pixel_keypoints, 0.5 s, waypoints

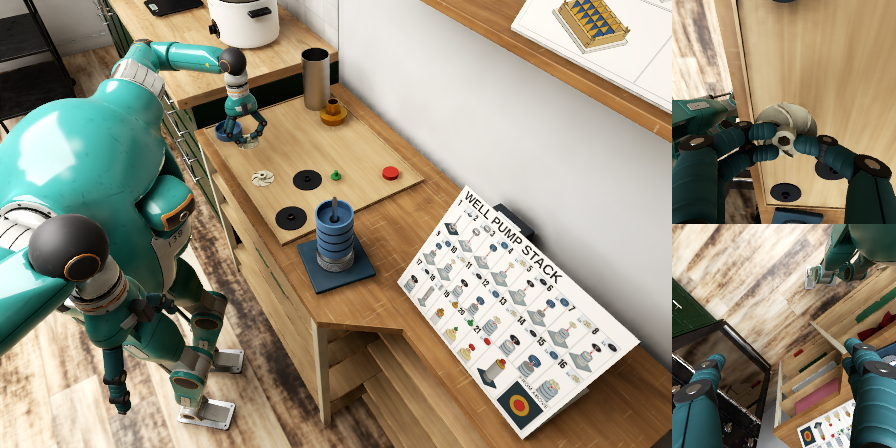R -273 181 635, 1 66 75, 10 -74 66, 126, tips 0 -75 146, 12 74 147, -12 74 147. L -263 -248 1324, 4 76 65, 88 -33 33, 14, tips 0 18 129, 12 -15 131, -12 -12 130. Base. Camera 1730, -1 -66 -75

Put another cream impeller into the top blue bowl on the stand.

L432328357443389366437394366t500497499i500504498m500501500 B500500500
